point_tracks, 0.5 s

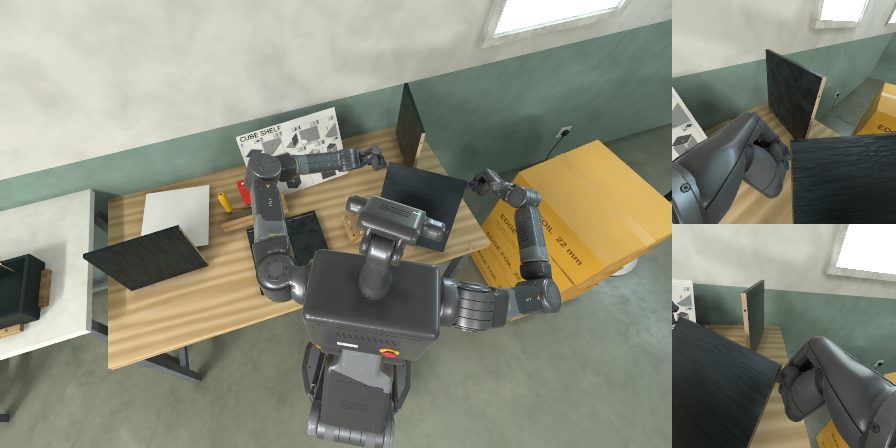R 489 -137 1292, -50 22 83, 12 -94 32, 0, tips 21 44 80, 17 48 124, 6 43 75, -10 40 66, -22 39 60. L 186 -220 1342, 64 45 62, -14 87 -47, 0, tips 21 -44 80, 18 -46 124, 6 -44 74, -10 -40 67, -22 -39 59. Base. Camera 2033, -2 -51 -86
0: (497.7, 174.4, 1.192)
1: (468.6, 188.0, 1.289)
2: (468.6, 183.1, 1.295)
3: (0.021, 0.044, 0.080)
4: (0.017, 0.048, 0.124)
5: (0.006, 0.043, 0.075)
6: (-0.010, 0.040, 0.066)
7: (-0.022, 0.039, 0.060)
10: (365.4, 146.8, 1.267)
11: (383.7, 167.2, 1.337)
12: (384.1, 163.0, 1.347)
13: (0.021, -0.044, 0.080)
14: (0.018, -0.046, 0.124)
15: (0.006, -0.044, 0.074)
16: (-0.010, -0.040, 0.067)
17: (-0.022, -0.039, 0.059)
base: (0.000, 0.000, 0.000)

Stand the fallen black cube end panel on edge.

0: (501.7, 165.1, 1.173)
1: (471.3, 179.7, 1.268)
2: (471.1, 174.7, 1.274)
3: (0.021, 0.044, 0.081)
4: (0.017, 0.049, 0.125)
5: (0.006, 0.044, 0.075)
10: (369.1, 141.3, 1.235)
11: (388.0, 162.1, 1.306)
12: (388.2, 157.9, 1.315)
14: (0.017, -0.046, 0.124)
16: (-0.009, -0.040, 0.066)
